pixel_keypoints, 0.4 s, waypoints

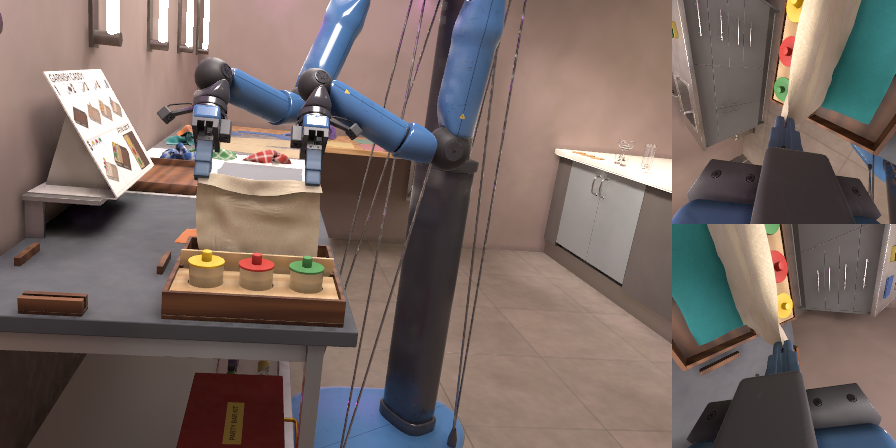R -254 -97 1101, -1 92 -39, 14 -39 -91, 2. L -46 -83 1129, -1 92 -39, -15 39 91, 2. Base. Camera 1286, 10 -96 -26

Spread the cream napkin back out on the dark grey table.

R373358521368443530367434526 L475371520472456529474448524 B500500500
